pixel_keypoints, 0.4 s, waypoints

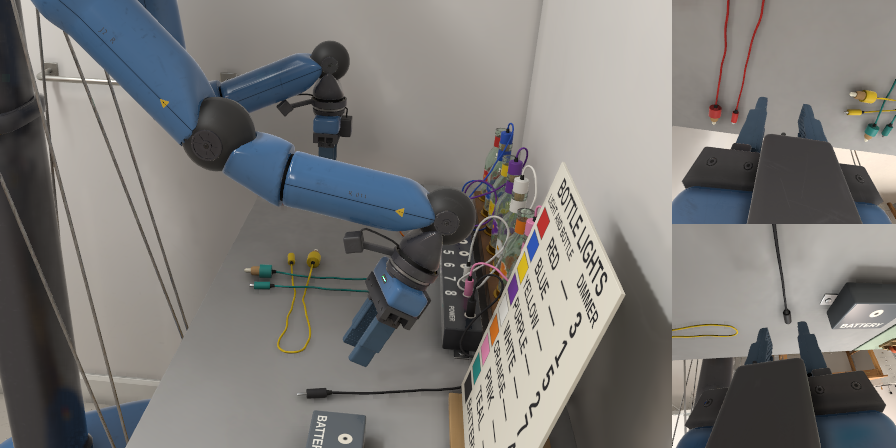R 31 171 1032, -51 81 29, 17 43 -89, 34. L -17 -109 1505, -3 90 43, -12 42 -90, 41. Base. Camera 675, 3 -90 -43

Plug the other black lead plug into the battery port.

R537644513484718511489754511 L492334500 B500500500
